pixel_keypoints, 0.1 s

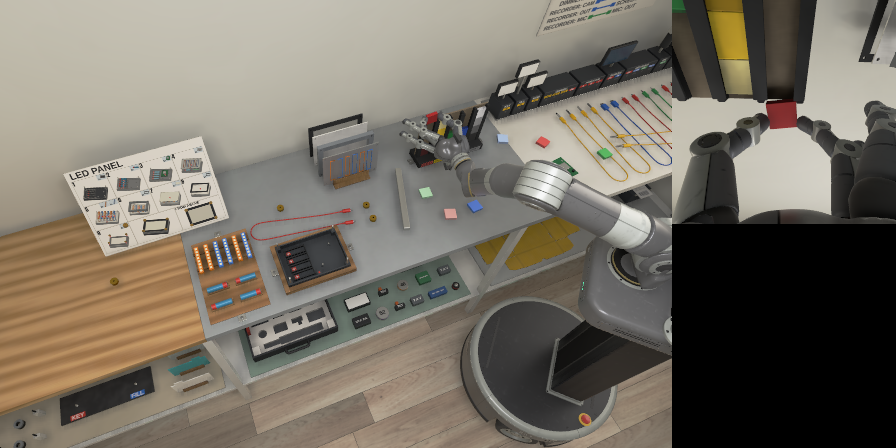R 332 -353 1550, -37 -81 45, -93 30 -22, 36, tips 0 -32 176, 30 109 169, 0 28 178, -30 110 168. Base. Camera 1334, 0 -54 -84

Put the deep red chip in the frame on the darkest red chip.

R613382502601342501592345501t500503499i500500500m500495499r500500500 B500500500
